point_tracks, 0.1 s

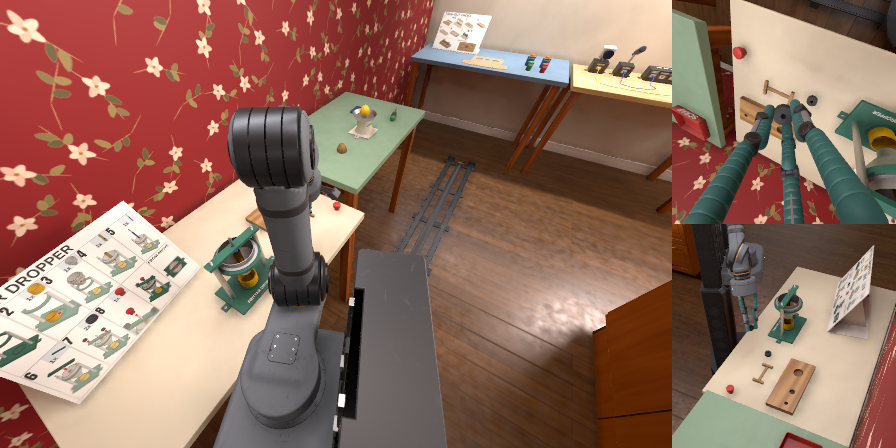R -99 -54 814, -7 31 95, 45 86 -25, 28. Base. Camera 755, 0 -67 -74
0: (302.1, 190.1, 0.700)
1: (301.0, 200.1, 0.820)
2: (307.4, 212.7, 0.808)
base: (0.000, 0.000, 0.000)

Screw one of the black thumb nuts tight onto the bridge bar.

0: (287.2, 185.9, 0.665)
1: (287.6, 199.6, 0.783)
2: (293.1, 211.0, 0.771)
